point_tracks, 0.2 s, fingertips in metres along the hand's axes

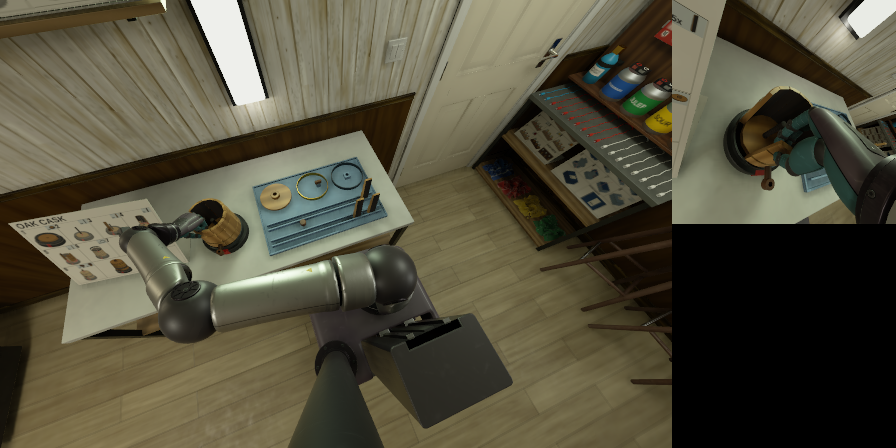R -495 30 814, 4 43 90, 17 -89 42, 7, tips 15 34 124, 24 57 126, 7 57 125, -10 43 56, -22 41 51. Base. Camera 918, 0 -43 -90
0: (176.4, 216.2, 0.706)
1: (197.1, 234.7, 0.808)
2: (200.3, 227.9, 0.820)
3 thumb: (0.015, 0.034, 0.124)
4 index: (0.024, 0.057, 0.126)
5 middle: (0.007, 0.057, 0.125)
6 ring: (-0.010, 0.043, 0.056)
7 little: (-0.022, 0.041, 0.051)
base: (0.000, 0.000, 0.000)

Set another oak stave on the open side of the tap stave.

0: (176.4, 216.2, 0.706)
1: (196.9, 234.9, 0.808)
2: (200.3, 227.7, 0.820)
3 thumb: (0.015, 0.032, 0.124)
4 index: (0.024, 0.059, 0.126)
5 middle: (0.007, 0.059, 0.125)
7 little: (-0.021, 0.041, 0.051)
